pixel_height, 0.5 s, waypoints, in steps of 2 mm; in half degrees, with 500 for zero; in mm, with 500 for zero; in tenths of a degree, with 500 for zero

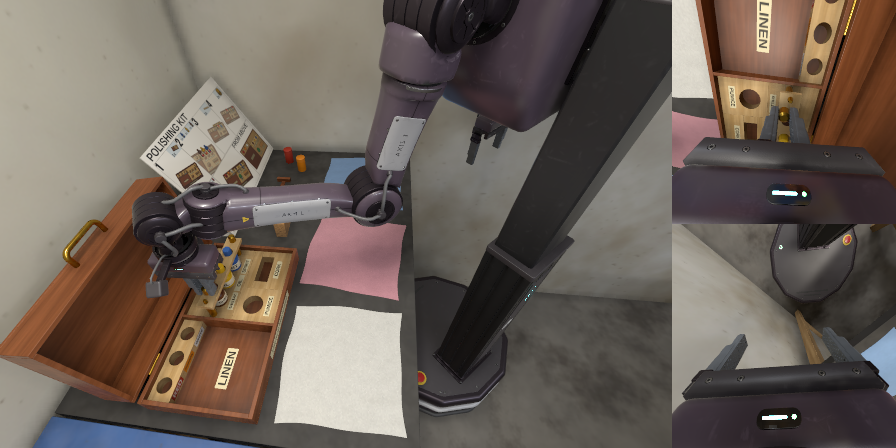R 398 575 786, 0 100 0, -80 0 -60, 110. L -294 564 348, 0 100 1, -100 0 9, 15. Base. Camera 1508, -4 74 67, 100 5 0

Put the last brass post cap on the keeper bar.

R483150467500500500500 L199293469500500500485 B500500500
